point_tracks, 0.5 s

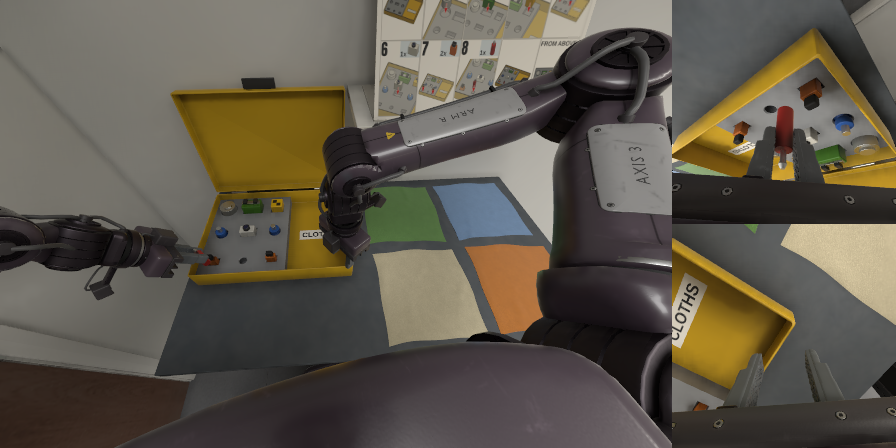R 15 77 543, -1 61 79, 65 60 -46, 42. L -327 75 533, 36 21 91, -74 -53 42, 17. Base. Head -15 52. Camera 599, 0 -61 -79
0: (343.1, 224.8, 0.449)
1: (333.0, 246.6, 0.558)
2: (350.0, 263.6, 0.529)
10: (139.6, 249.0, 0.424)
11: (194.0, 249.9, 0.541)
12: (201.5, 258.9, 0.525)
base: (0.000, 0.000, 0.000)
head: (-0.263, 0.906)

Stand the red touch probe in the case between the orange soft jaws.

0: (357.8, 228.1, 0.444)
1: (346.7, 248.3, 0.555)
2: (361.1, 267.9, 0.523)
10: (177.4, 242.5, 0.459)
11: (221.5, 245.4, 0.574)
12: (227.8, 252.2, 0.562)
head: (-0.261, 0.907)
